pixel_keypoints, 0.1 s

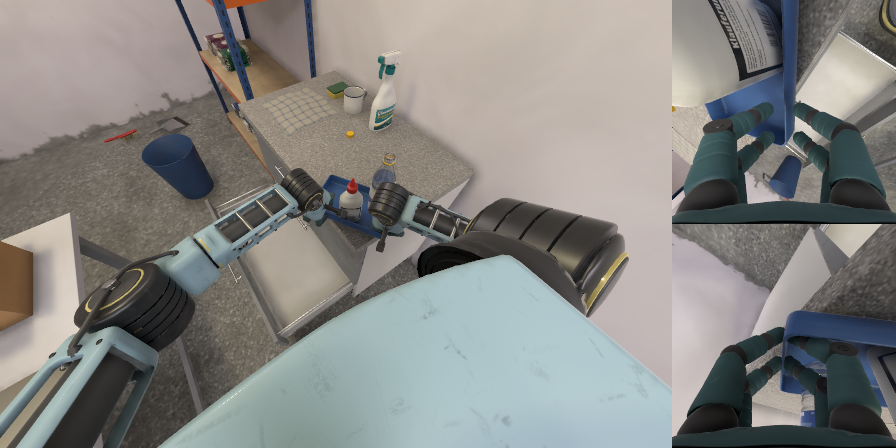R 161 8 665, 24 23 94, -92 -25 30, 0, tips 19 -4 129, 19 8 128, -19 5 130, -19 -7 129. L -43 -44 674, 12 11 99, -41 91 -6, 19, tips 19 17 131, 19 -19 131, -19 -19 131, -19 19 131. Camera 1459, 0 -52 -86

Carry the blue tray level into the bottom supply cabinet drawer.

R552487499556504499549501499t500521487i500469477m500465470r500535472 L476471527483489523486475522t500495500i500505500m500505500r500495500
